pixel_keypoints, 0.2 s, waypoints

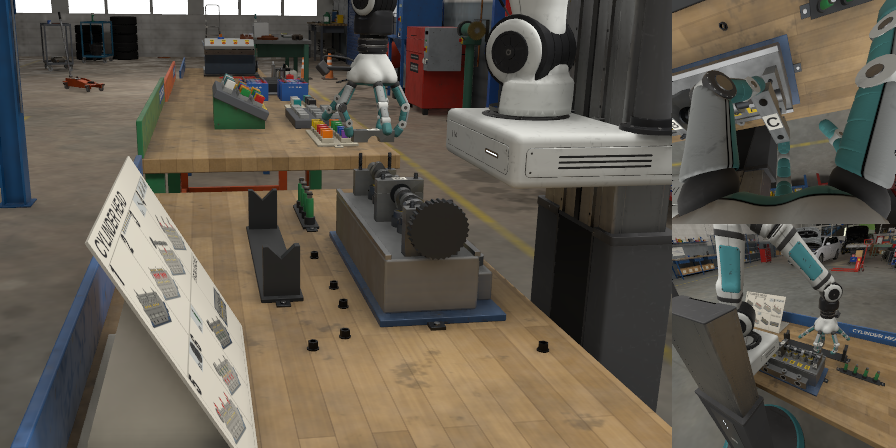R 69 -192 1603, -2 96 26, 86 -12 50, 89, tips 0 -48 147, 113 -36 129, 34 47 147, -30 42 147, -113 -37 129. Base. Camera 466, 1 -96 -26

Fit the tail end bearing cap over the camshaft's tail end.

R539277502517369506557364498t500516496i500500500m500500500r508480496l501501500 B500500500
